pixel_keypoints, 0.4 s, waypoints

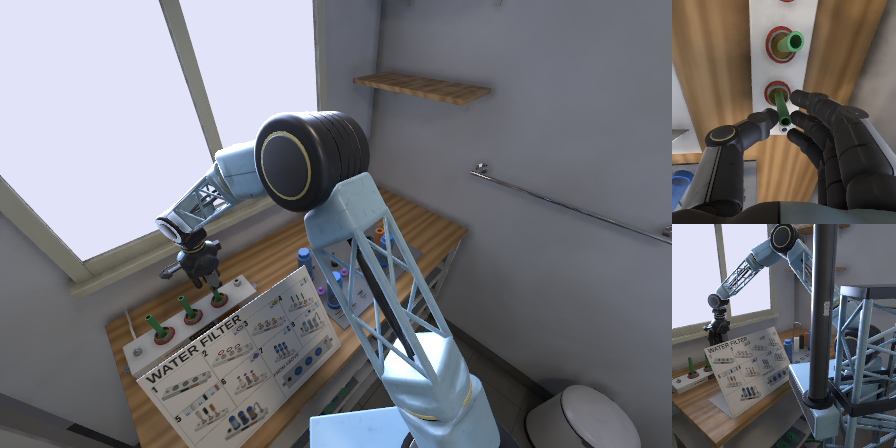R -407 185 822, -11 70 71, -73 -54 42, 14, tips 0 -19 176, 30 16 177, 0 18 179, -30 16 178. Base. Camera 1637, 0 -77 -64

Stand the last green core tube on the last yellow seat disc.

R364550498378589496370577501t500497500i500502500m500503500r500502500 B500500500
